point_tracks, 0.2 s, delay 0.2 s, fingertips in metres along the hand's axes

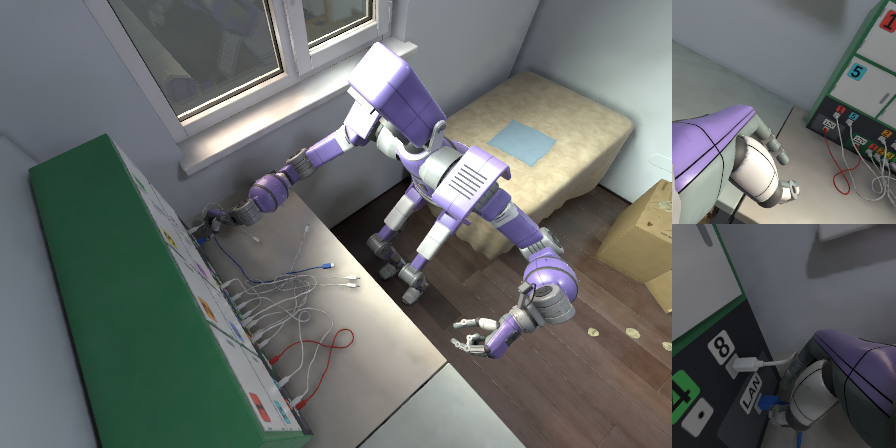R -462 35 1141, -58 73 36, -56 -67 48, 13, tips 15 27 124, 15 67 125, 7 44 74, -10 40 66. L 304 276 801, -75 9 66, 33 -81 49, 12, tips 15 -27 124, 15 -66 126, 7 -43 74, -10 -40 66. Base. Camera 1006, -7 -54 -84
0: (220.4, 207.4, 1.099)
1: (206.9, 236.0, 1.133)
2: (203.4, 229.6, 1.149)
3 thumb: (0.015, 0.027, 0.124)
4 index: (0.015, 0.067, 0.125)
5 middle: (0.007, 0.044, 0.074)
6 ring: (-0.010, 0.040, 0.066)
10: (509.9, 340.6, 0.723)
11: (457.7, 327.0, 0.809)
12: (455.8, 339.6, 0.794)
13 thumb: (0.015, -0.027, 0.124)
14 index: (0.015, -0.066, 0.126)
15 middle: (0.007, -0.043, 0.074)
16 ring: (-0.010, -0.040, 0.066)
base: (0.000, 0.000, 0.000)

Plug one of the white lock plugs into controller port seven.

0: (238.9, 196.4, 1.079)
1: (227.5, 228.1, 1.107)
2: (222.4, 222.7, 1.121)
3 thumb: (0.015, 0.028, 0.124)
4 index: (0.015, 0.066, 0.125)
10: (510.0, 340.4, 0.723)
11: (457.8, 326.9, 0.809)
12: (455.9, 339.6, 0.794)
13 thumb: (0.015, -0.027, 0.125)
15 middle: (0.007, -0.044, 0.074)
